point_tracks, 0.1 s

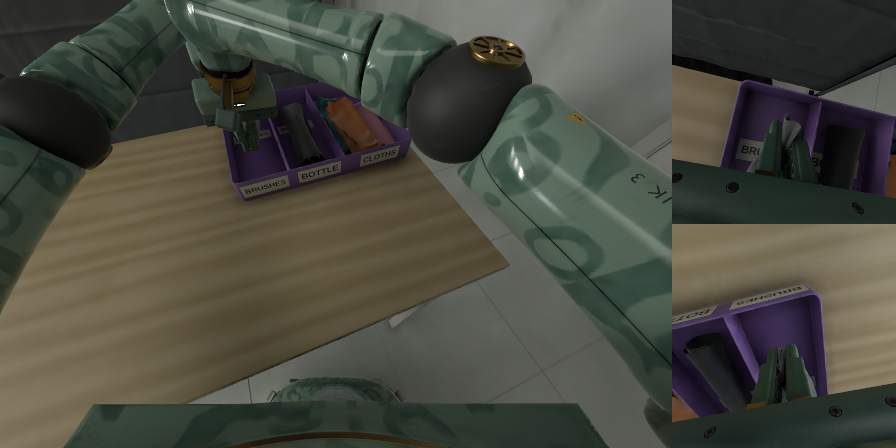R -167 -156 443, -14 40 91, -93 27 -26, 6. L -242 -332 557, -11 11 99, 93 -33 14, 7. Base. Head 0 57. Camera 401, 0 -54 -84
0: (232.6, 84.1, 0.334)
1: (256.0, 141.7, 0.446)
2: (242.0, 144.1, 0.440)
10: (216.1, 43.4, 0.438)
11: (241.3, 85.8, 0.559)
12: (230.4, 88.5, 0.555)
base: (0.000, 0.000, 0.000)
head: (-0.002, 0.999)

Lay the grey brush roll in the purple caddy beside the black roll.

0: (237.9, 98.7, 0.353)
1: (258.2, 150.6, 0.464)
2: (246.6, 152.7, 0.458)
10: (220.6, 56.0, 0.455)
11: (244.2, 94.5, 0.576)
12: (233.4, 97.2, 0.572)
head: (-0.005, 0.998)
